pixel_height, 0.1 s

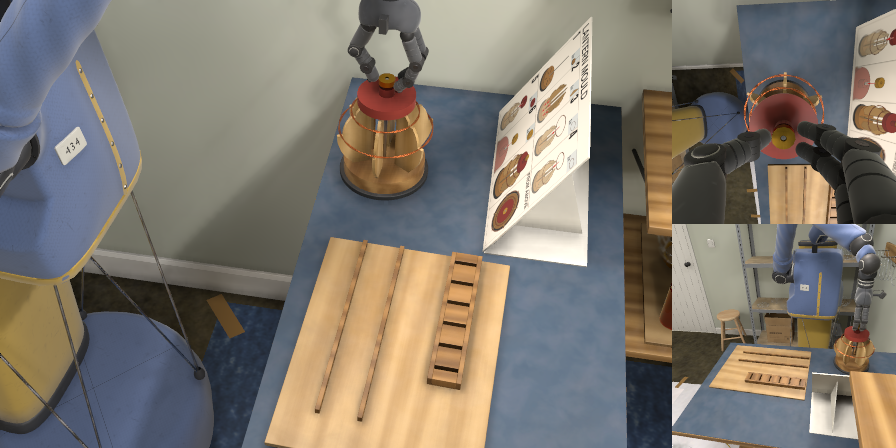R 87 1110 1480, 0 100 0, 96 0 -29, 32, tips 0 -28 177, 15 26 178, -15 27 179. Base. Camera 1353, -1 71 70, 100 1 0

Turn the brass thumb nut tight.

R387073243500501500490t500505500i500495501m500494499 B500500500
